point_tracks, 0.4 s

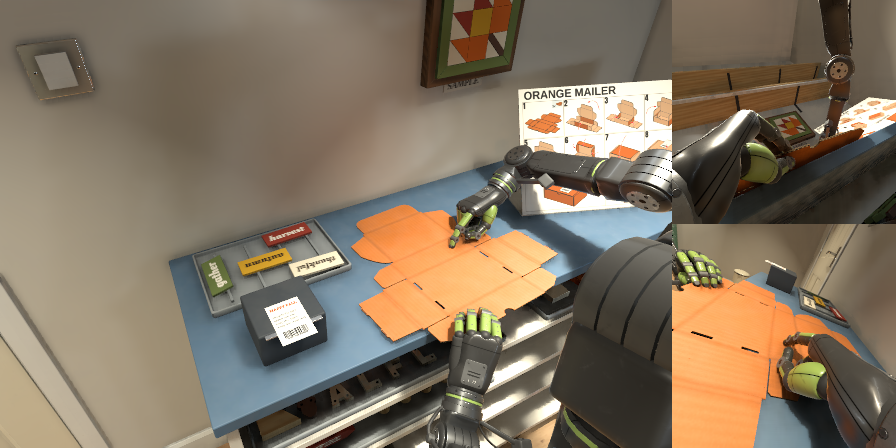R 317 46 1012, -13 96 25, -93 -3 -36, 0, tips 33 78 94, 31 114 119, 6 40 64, -10 37 59, -22 37 55. L 272 175 790, 29 -50 82, -12 83 55, 0, tips 16 -41 124, 21 -54 126, 5 -52 124, -13 -48 122, -28 -50 109. Base. Camera 620, -4 -81 -58
0: (482.0, 192.3, 0.982)
1: (474.7, 242.8, 1.015)
2: (467.7, 242.7, 1.008)
3: (0.033, 0.078, 0.094)
4: (0.031, 0.114, 0.119)
5: (0.006, 0.040, 0.064)
6: (-0.010, 0.037, 0.059)
7: (-0.022, 0.037, 0.055)
10: (483.5, 370.2, 0.692)
11: (482.9, 323.0, 0.795)
12: (486.3, 315.2, 0.784)
13: (0.016, -0.041, 0.124)
14: (0.021, -0.054, 0.126)
15: (0.005, -0.052, 0.124)
16: (-0.013, -0.048, 0.122)
17: (-0.028, -0.050, 0.109)
base: (0.000, 0.000, 0.000)

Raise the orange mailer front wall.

0: (481.1, 194.2, 0.983)
1: (474.7, 244.5, 1.017)
2: (467.6, 244.6, 1.010)
4: (0.026, 0.107, 0.122)
5: (0.005, 0.040, 0.064)
6: (-0.010, 0.037, 0.058)
7: (-0.022, 0.037, 0.054)
10: (483.7, 335.8, 0.663)
11: (484.2, 301.9, 0.772)
12: (485.7, 292.0, 0.765)
13: (0.019, -0.073, 0.106)
14: (0.019, -0.033, 0.116)
15: (0.005, -0.046, 0.121)
16: (-0.012, -0.045, 0.119)
